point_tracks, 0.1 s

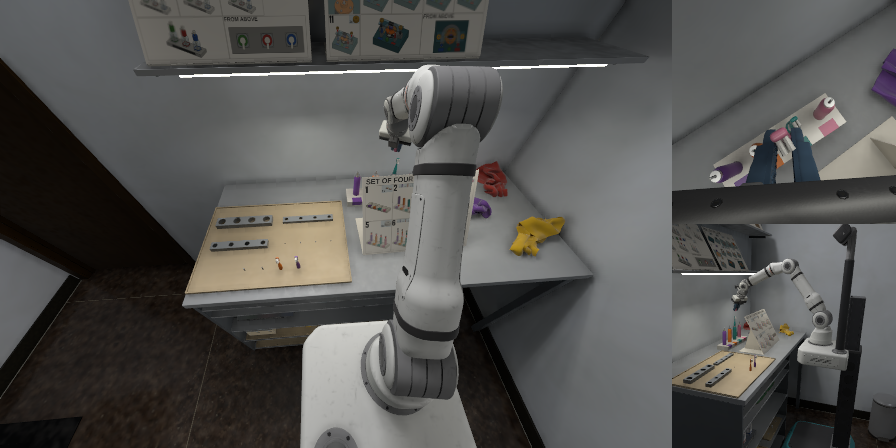R 228 -290 850, 22 18 96, 91 33 -27, 13. Base. Camera 759, 0 -63 -77
0: (396.3, 128.0, 0.735)
1: (390.9, 145.5, 0.854)
2: (399.4, 147.5, 0.845)
base: (0.000, 0.000, 0.000)

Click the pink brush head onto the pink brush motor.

0: (411.4, 125.6, 0.742)
1: (405.4, 143.7, 0.859)
2: (410.6, 144.9, 0.854)
